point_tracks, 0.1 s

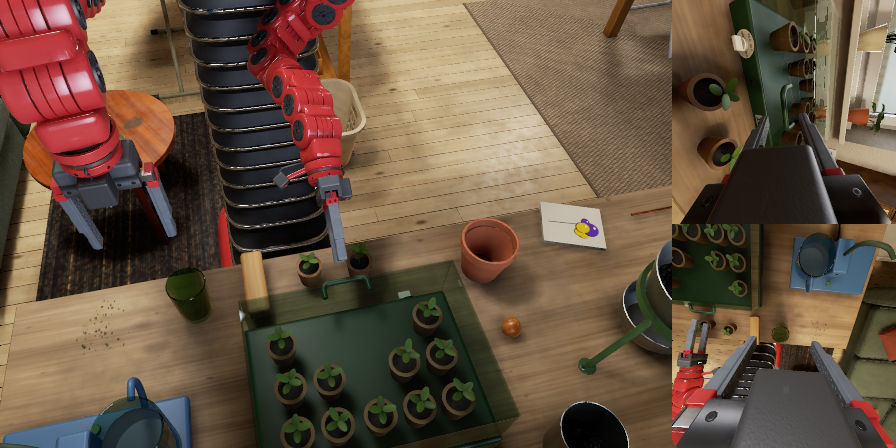R -258 11 649, 0 60 80, -98 17 -13, 80. L 7 55 915, 18 98 -12, 11 -14 -98, 44. Camera 904, 0 -60 -80
0: (97.4, 166.2, 0.554)
1: (172.1, 224.8, 0.656)
2: (91.2, 238.4, 0.643)
10: (326.7, 189.0, 0.929)
11: (340.9, 252.4, 0.883)
12: (336.6, 255.2, 0.947)

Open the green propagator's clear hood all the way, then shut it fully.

0: (97.5, 166.8, 0.554)
1: (172.1, 225.3, 0.656)
2: (91.2, 239.0, 0.643)
10: (322.3, 169.6, 0.929)
11: (336.4, 231.9, 0.884)
12: (332.5, 236.1, 0.947)
